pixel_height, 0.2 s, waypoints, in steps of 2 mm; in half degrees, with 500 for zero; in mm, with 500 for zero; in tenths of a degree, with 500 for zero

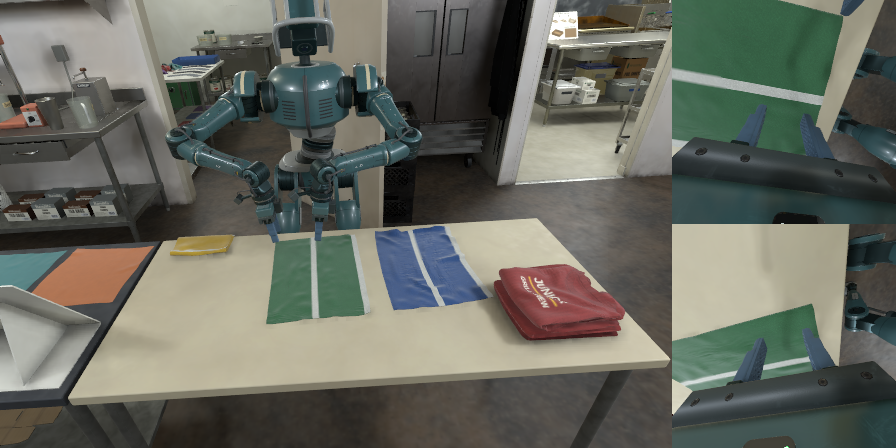R -222 654 998, 14 99 0, -3 1 100, 51. L -88 653 997, -14 99 0, -2 0 100, 48. Base. Camera 1524, -3 53 85, 100 5 0

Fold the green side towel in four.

R277239435500501500500 L326236435501501501500 B500501500
